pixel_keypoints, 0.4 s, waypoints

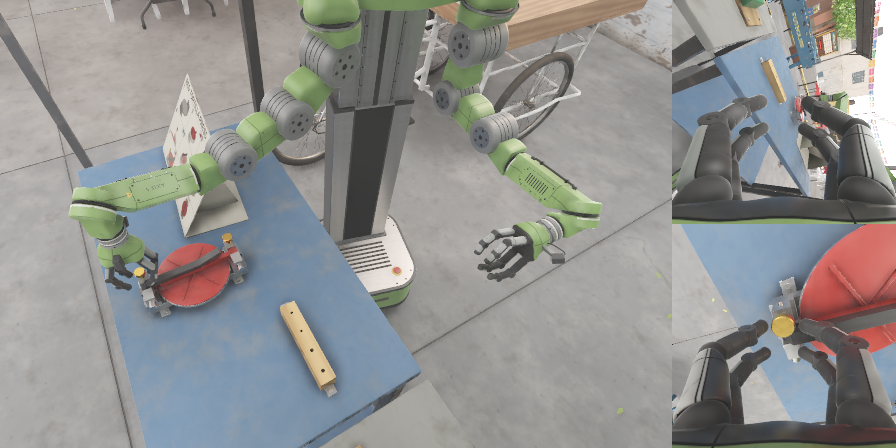R -488 133 974, -2 67 74, 96 -19 20, 33, tips 19 -25 147, 18 25 147, -18 25 146, -18 -25 146. L 348 90 908, -89 46 -5, -34 -73 -59, 36, tips 18 26 147, 18 -26 147, -18 -26 147, -18 26 147. Base. Camera 1768, 4 -61 -79

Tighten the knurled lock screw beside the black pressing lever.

R288531502303580503313570505t500516496i500478493m500479494r500521494 L693521500647546502650567498t500500500i500500500m500499500r500501500 B500500500
